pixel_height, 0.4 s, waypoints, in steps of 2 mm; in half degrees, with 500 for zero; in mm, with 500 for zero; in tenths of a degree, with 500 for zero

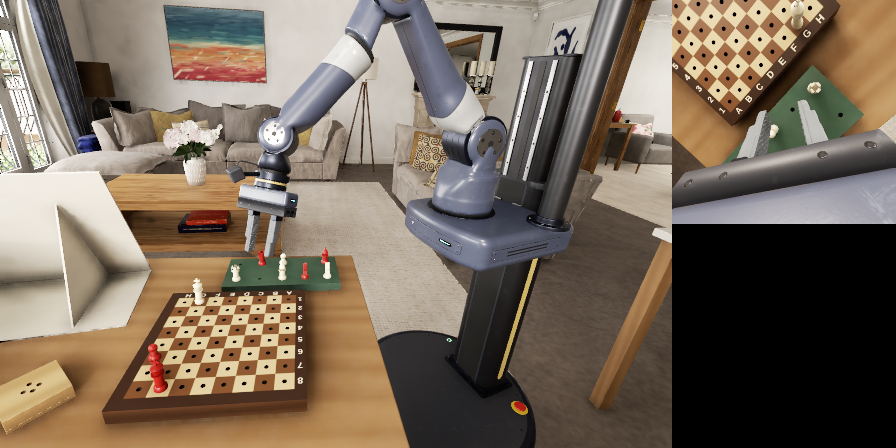R -143 308 600, -15 94 -32, -91 -1 42, 36. Base. Camera 1182, 1 39 92, 100 -4 0

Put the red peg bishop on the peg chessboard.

R324239428500512499500 B500500500
